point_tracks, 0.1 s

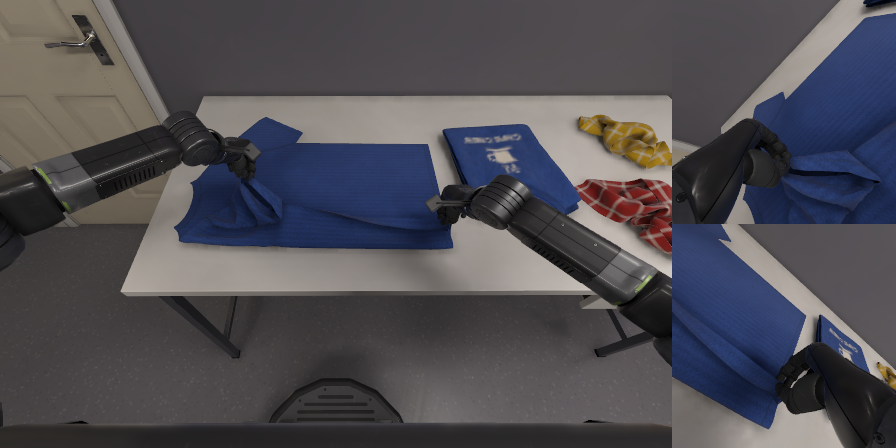R 258 -8 732, 0 58 81, 0 -81 58, 0, tips 17 45 121, 21 59 125, 4 58 125, -12 52 122, -28 54 109. L -212 -113 745, 0 58 82, -22 80 -56, 0, tips 13 -48 121, 18 -58 126, 4 -56 125, -12 -51 122, -28 -53 109. Base. Head 0 54. Camera 1468, 0 -58 -81
0: (460.6, 185.2, 0.634)
1: (444.7, 223.1, 0.726)
2: (442.9, 216.2, 0.737)
3: (0.017, 0.045, 0.121)
4: (0.021, 0.059, 0.125)
5: (0.004, 0.058, 0.125)
6: (-0.012, 0.052, 0.122)
7: (-0.028, 0.054, 0.109)
10: (233.7, 135.8, 0.647)
11: (245.5, 179.0, 0.739)
12: (248.7, 173.1, 0.750)
13: (0.013, -0.048, 0.121)
14: (0.018, -0.058, 0.126)
15: (0.004, -0.056, 0.125)
16: (-0.012, -0.051, 0.122)
17: (-0.028, -0.053, 0.109)
base: (0.000, 0.000, 0.000)
head: (-0.001, 0.950)

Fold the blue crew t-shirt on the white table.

0: (459.3, 185.5, 0.640)
1: (443.7, 223.1, 0.732)
2: (442.0, 216.3, 0.743)
3: (0.019, 0.067, 0.110)
4: (0.020, 0.041, 0.118)
5: (0.005, 0.050, 0.122)
7: (-0.027, 0.054, 0.109)
10: (236.6, 138.9, 0.668)
11: (247.5, 180.5, 0.760)
12: (250.9, 174.8, 0.771)
13: (0.019, -0.069, 0.110)
14: (0.019, -0.039, 0.117)
15: (0.005, -0.048, 0.121)
